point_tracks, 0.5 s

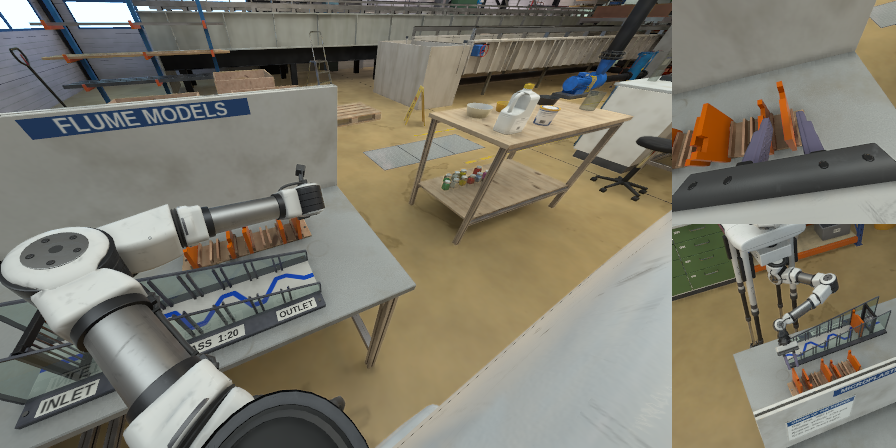R -130 -61 713, -31 -3 95, 92 -27 29, 34. Base. Camera 591, 0 -74 -67
0: (300.1, 201.7, 0.599)
1: (285.8, 206.0, 0.705)
2: (302.3, 201.8, 0.721)
base: (0.000, 0.000, 0.000)

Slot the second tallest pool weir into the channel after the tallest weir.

0: (298.3, 203.0, 0.630)
1: (286.6, 206.2, 0.738)
2: (298.4, 203.3, 0.750)
